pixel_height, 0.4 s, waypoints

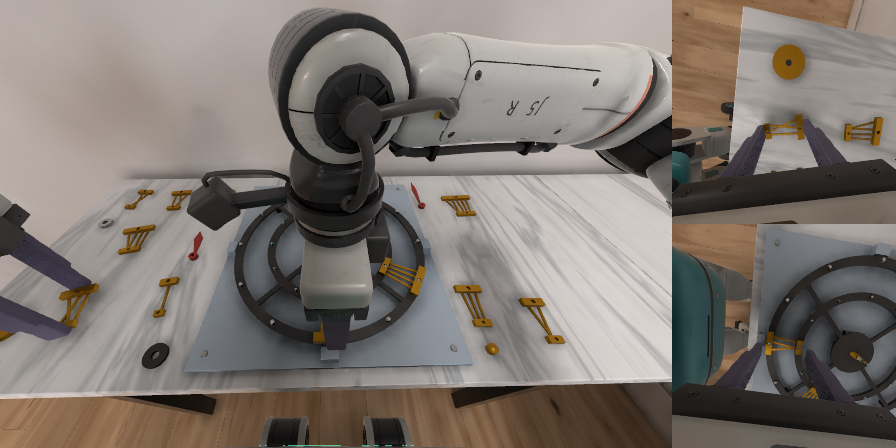R 0 294 130, 0 100 0, -2 0 100, 77. L -398 320 144, 0 100 0, -35 0 94, 67. Base. Head 0 46. Camera 358, 0 72 70, 100 0 0

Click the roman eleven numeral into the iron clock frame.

R381296077500501500505 L117259077500496500490 B500500500 E500500
